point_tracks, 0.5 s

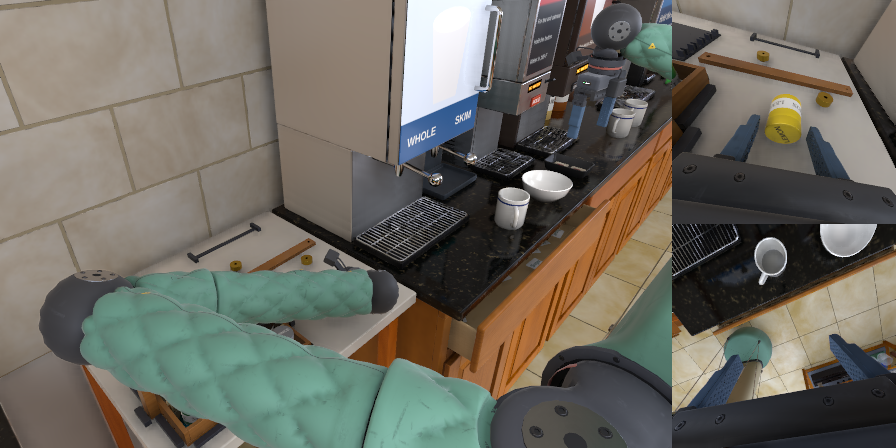R 567 -219 1058, 2 85 53, 82 -32 48, 110. L -53 140 1077, -63 4 77, 70 -39 59, 60. Base. Camera 717, -2 -85 -53
0: (602.4, 71.1, 0.994)
1: (570.8, 132.1, 1.026)
2: (603.0, 119.4, 1.089)
10: (346.0, 287.6, 0.984)
11: (324.5, 276.1, 1.101)
12: (298.8, 292.4, 1.053)
base: (0.000, 0.000, 0.000)

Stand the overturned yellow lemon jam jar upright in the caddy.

0: (602.4, 71.2, 0.994)
1: (570.7, 132.2, 1.027)
2: (603.0, 119.4, 1.089)
10: (346.3, 287.4, 0.985)
11: (321.2, 278.3, 1.095)
12: (303.2, 289.7, 1.062)
